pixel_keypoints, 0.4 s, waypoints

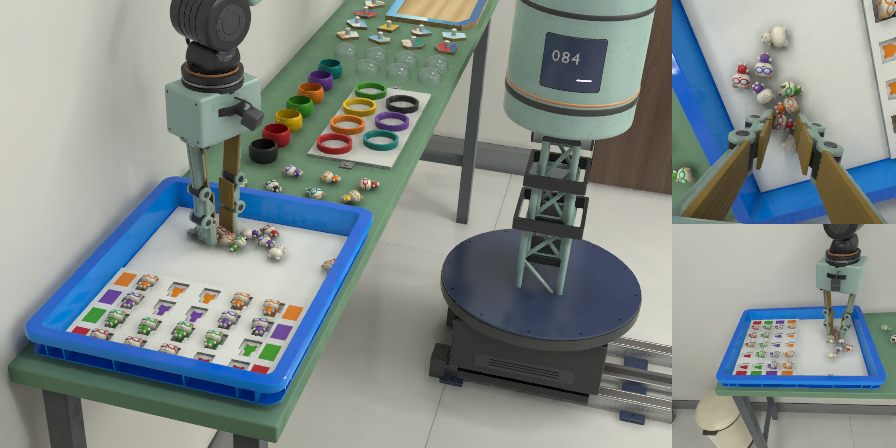R -185 -1 1579, -3 86 52, -67 36 -64, 31. Camera 847, 3 -86 -51

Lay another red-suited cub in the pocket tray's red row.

R377376487391472487369488488
